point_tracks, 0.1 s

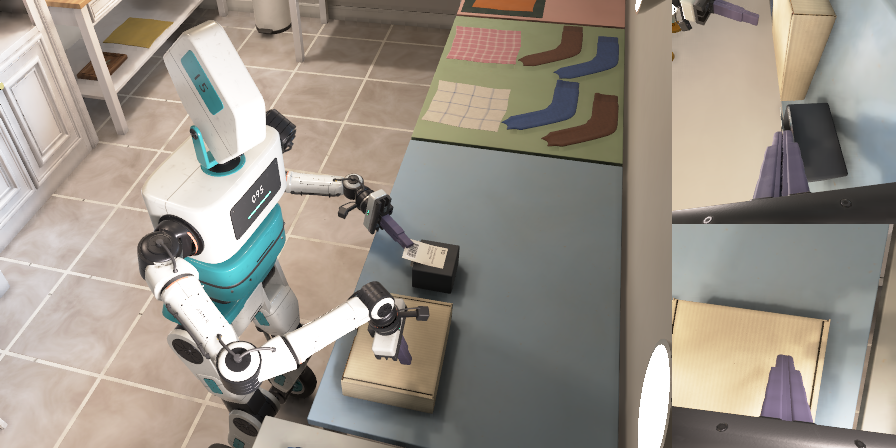R 161 312 1579, 31 61 73, -24 80 -56, 0. L 198 57 1888, 57 65 -51, -12 68 73, 0. Base. Camera 1452, -7 -72 -69
0: (391.5, 332.3, 1.491)
1: (405.2, 353.7, 1.584)
2: (403.6, 361.5, 1.573)
10: (380.4, 215.6, 1.949)
11: (405.7, 245.8, 1.895)
12: (407.2, 241.1, 1.881)
base: (0.000, 0.000, 0.000)

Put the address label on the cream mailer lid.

0: (391.5, 332.4, 1.491)
1: (405.2, 353.7, 1.584)
2: (403.6, 361.5, 1.573)
10: (380.0, 213.3, 1.944)
11: (405.4, 243.5, 1.890)
12: (406.8, 238.8, 1.876)
